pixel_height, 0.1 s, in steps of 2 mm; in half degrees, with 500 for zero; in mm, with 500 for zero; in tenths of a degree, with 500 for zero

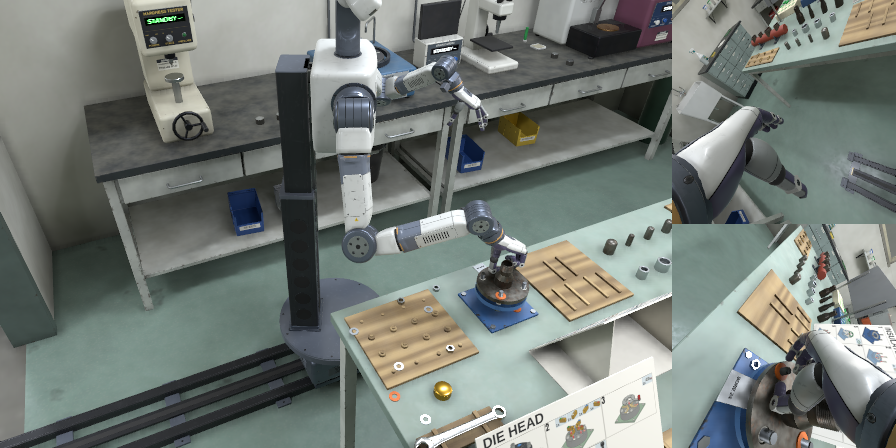R 474 1019 1091, 8 97 -23, 95 0 32, 22, tips 17 21 106, 17 72 108, 6 44 70, -10 41 61, -22 40 55. L 466 891 1730, 0 100 0, -96 0 29, 96, tips 15 12 123, 21 -106 124, 4 -106 125, -13 -107 122, -28 -104 102. Base. Camera 1906, 0 61 79, 100 1 0

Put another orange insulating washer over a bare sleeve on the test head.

R506270444500500500501t499500501i500500500m500500503r501499503l501499504 L465124508 B500500500
